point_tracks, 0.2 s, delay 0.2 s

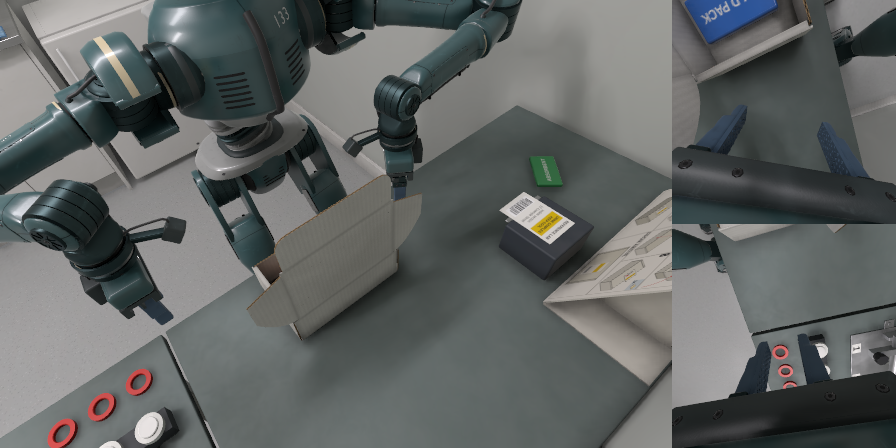R -264 121 579, 11 63 77, 59 58 -56, 33. L 125 -71 795, 12 65 75, 0 -76 65, 85. Base. Camera 701, -11 -63 -77
0: (112.4, 259.9, 0.487)
1: (151.3, 292.5, 0.594)
2: (163.4, 317.4, 0.564)
10: (396.1, 140.8, 0.704)
11: (393.6, 170.9, 0.829)
12: (398.8, 206.9, 0.761)
base: (0.000, 0.000, 0.000)

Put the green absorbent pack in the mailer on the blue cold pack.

0: (112.5, 259.9, 0.487)
1: (151.3, 292.5, 0.594)
2: (163.4, 317.4, 0.564)
10: (454.4, 123.4, 0.730)
11: (433.3, 157.5, 0.854)
12: (464.3, 185.5, 0.789)
